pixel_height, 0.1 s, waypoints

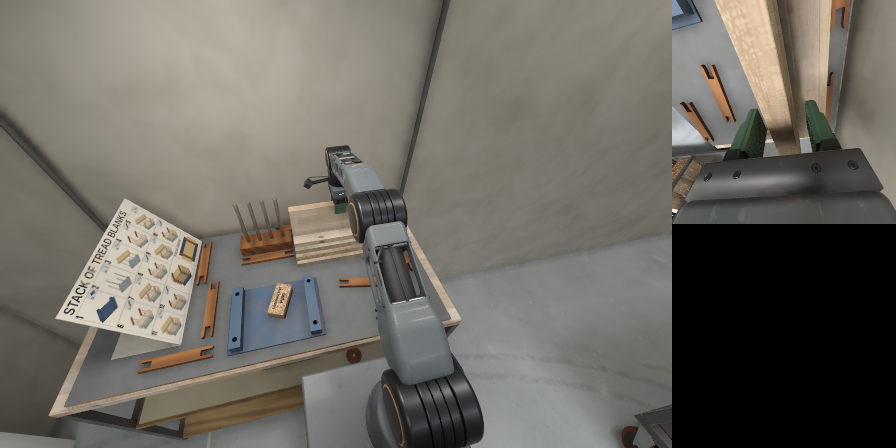R 8 593 675, 0 100 0, -21 1 98, 50. Base. Head -12 46. Camera 817, 0 72 70, 100 0 0

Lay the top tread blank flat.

R337204224500501500460 B500500500 E500500
